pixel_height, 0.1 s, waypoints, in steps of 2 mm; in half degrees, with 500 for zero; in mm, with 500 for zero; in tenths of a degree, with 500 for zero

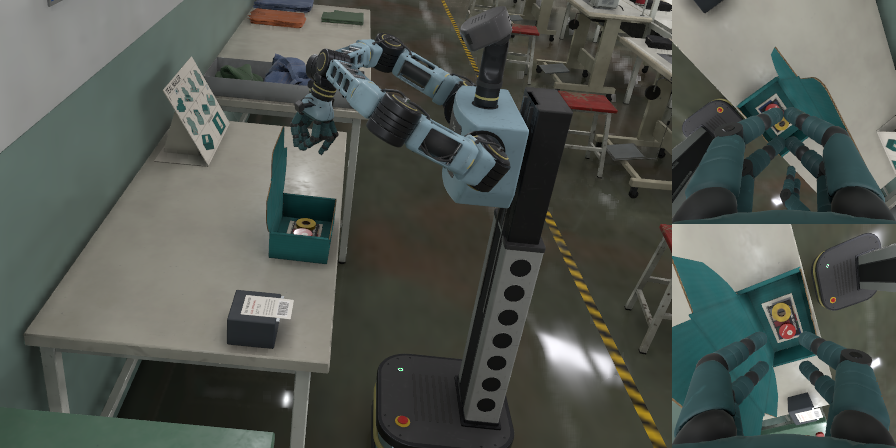R 6 748 1796, -1 100 -4, 92 -1 -39, 32, tips 19 -25 131, 19 23 131, -19 25 131, -19 -26 131. L -25 684 1662, -27 96 1, -76 -22 62, 0, tips 19 7 131, 19 -9 131, -19 -5 131, -19 10 131. Base. Camera 1807, 4 48 87, 100 -8 0

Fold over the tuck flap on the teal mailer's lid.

R309119561487491501502t500499500i500502500m500500501r500500501 L283131561517449507501t500494497i500511496m500511495r500487496 B500500500
